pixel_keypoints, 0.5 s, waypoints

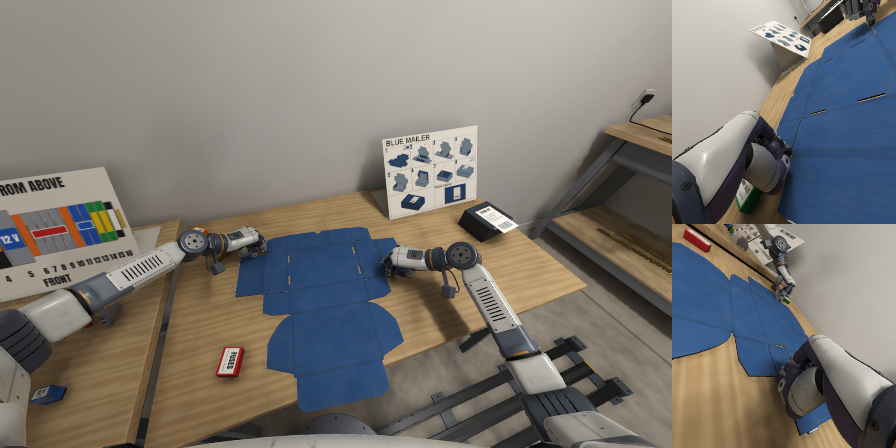R 164 156 699, -31 58 76, -88 -48 1, 0, tips 21 44 80, 18 45 123, 6 44 74, -10 40 66, -22 39 60. L -252 94 763, 24 51 83, -70 68 -21, 0, tips 21 -44 81, 17 -51 125, 6 -43 75, -10 -40 66, -22 -39 59. Base. Head 0 45. Camera 616, 0 -71 -71

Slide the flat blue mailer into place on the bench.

R569526563553555559547550561t500500500i499503502m500500500r500500500l501500500 L398540439418568443424563441t500501500i500504499m500500500r500500501l500500500
